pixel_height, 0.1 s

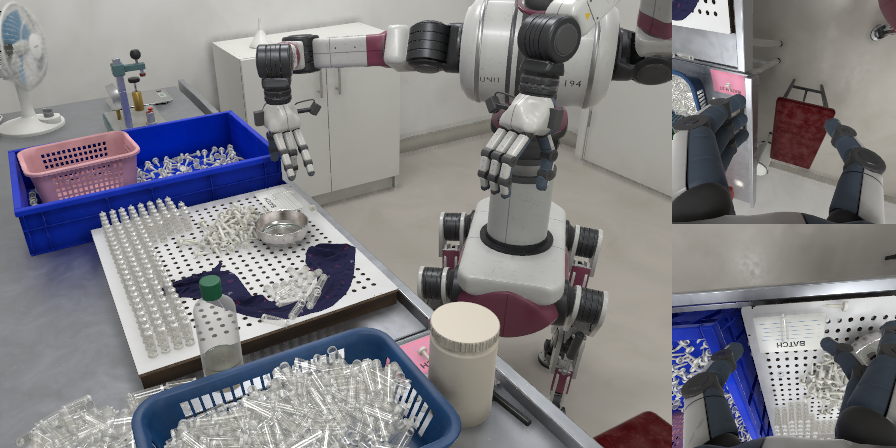R -141 554 1328, 0 100 0, 45 0 -89, 91, tips 0 -58 145, 23 102 129, 0 51 147, -23 102 129. L 289 448 954, -14 98 -17, 84 21 50, 92, tips 0 59 146, 23 -51 147, 0 -51 147, -23 -51 147. Camera 676, -2 48 88, 100 4 0

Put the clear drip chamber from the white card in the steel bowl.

R283168107500500500482t500508500i500500500m500488500r500500500 L518182227500500500483t500492499i500511500m500511500r500511500
